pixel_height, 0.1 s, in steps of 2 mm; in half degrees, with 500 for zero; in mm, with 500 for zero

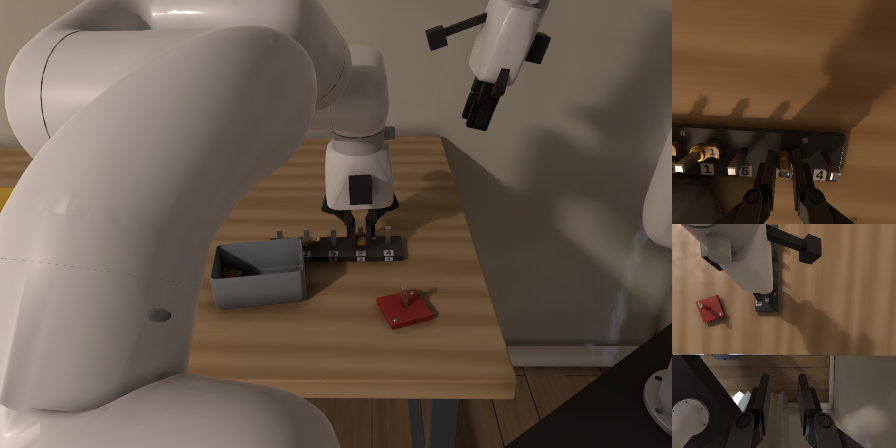R 198 259 746, -26 97 1, 5 0 100, 28. L 16 434 709, 0 100 9, 100 0 1, 17. Camera 1278, -3 51 86, 100 5 0

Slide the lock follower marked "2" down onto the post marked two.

R478107510 L359231419500500500484
